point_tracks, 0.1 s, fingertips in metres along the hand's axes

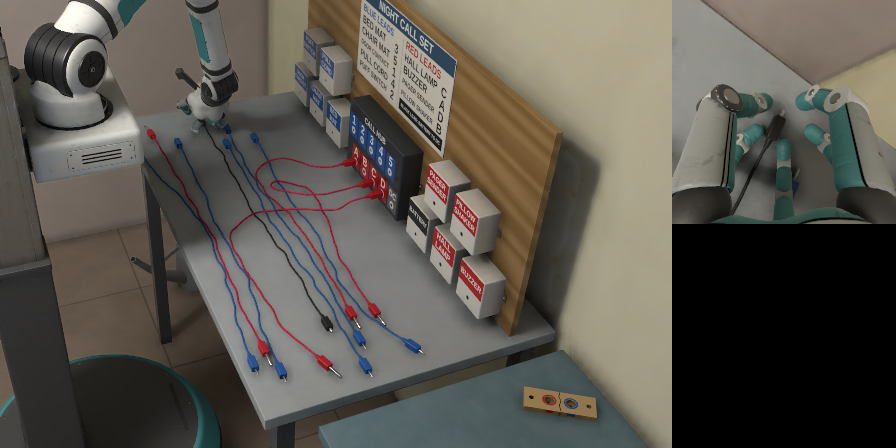R -356 -294 2302, -32 16 93, 95 10 31, 49, tips 0 -33 147, 32 -10 147, 19 26 147, -19 27 146, -31 -10 146. Base. Camera 1201, 5 -80 -60
0: (208.9, 98.4, 2.190)
1: (187.3, 110.1, 2.291)
2: (213.4, 113.7, 2.312)
3 thumb: (0.000, -0.033, 0.147)
4 index: (0.032, -0.010, 0.147)
5 middle: (0.019, 0.026, 0.147)
6 ring: (-0.019, 0.027, 0.146)
7 little: (-0.031, -0.010, 0.146)
base: (0.000, 0.000, 0.000)

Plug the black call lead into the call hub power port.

0: (209.4, 99.8, 2.190)
1: (190.3, 111.8, 2.294)
2: (211.6, 114.7, 2.311)
3 thumb: (0.000, -0.025, 0.147)
4 index: (0.024, -0.008, 0.147)
5 middle: (0.014, 0.019, 0.147)
6 ring: (-0.014, 0.021, 0.146)
7 little: (-0.024, -0.007, 0.146)
